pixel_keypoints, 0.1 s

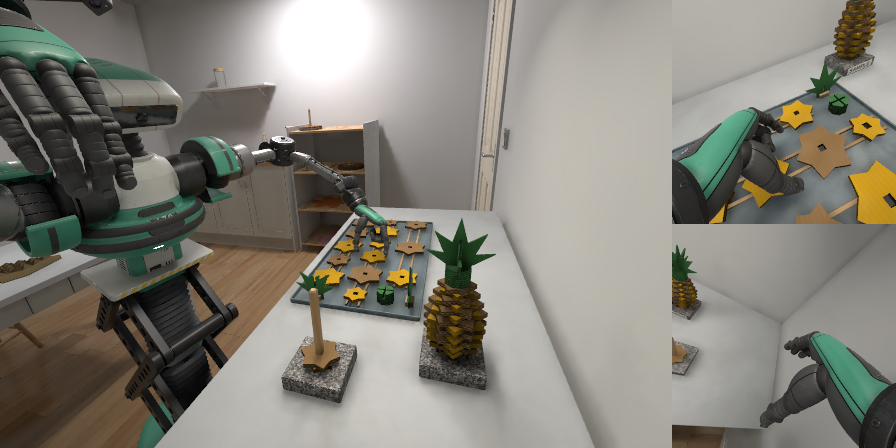R -221 -46 277, 7 93 35, 83 14 -54, 96, tips 15 -12 123, 21 106 124, 4 106 125, -13 107 122, -28 104 102. L 104 75 924, -9 100 -4, -92 -7 40, 52, tips 15 -1 124, 15 -93 126, 6 -43 74, -10 -40 66, -21 -39 60. Base. Camera 468, -7 -93 -35

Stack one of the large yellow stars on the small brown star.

R198188500t500500500 L538473545523529544550532545t500499500i500501500m500500500r500500500l500500500 B500500500
